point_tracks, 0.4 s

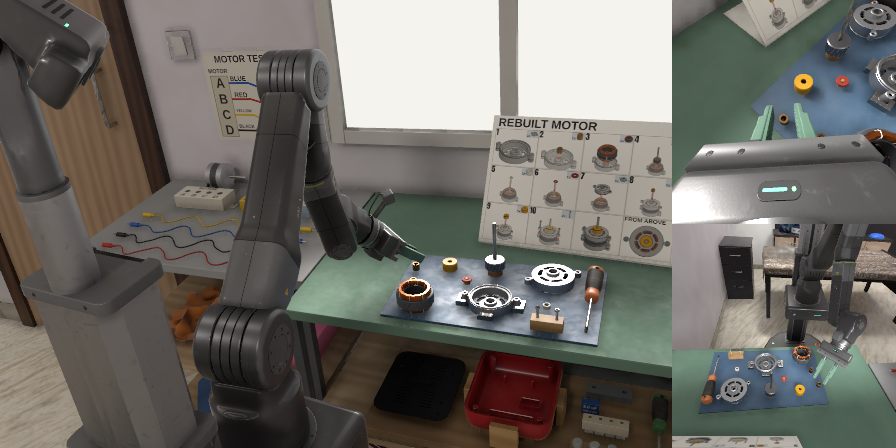R 174 66 1504, 78 36 51, 38 39 -84, 29. Base. Camera 813, -13 -88 -45
0: (373.1, 233.5, 1.442)
1: (408.3, 248.1, 1.524)
2: (418.6, 257.3, 1.483)
base: (0.000, 0.000, 0.000)

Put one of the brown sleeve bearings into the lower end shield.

0: (373.2, 237.0, 1.447)
1: (408.2, 251.4, 1.529)
2: (418.6, 260.7, 1.488)
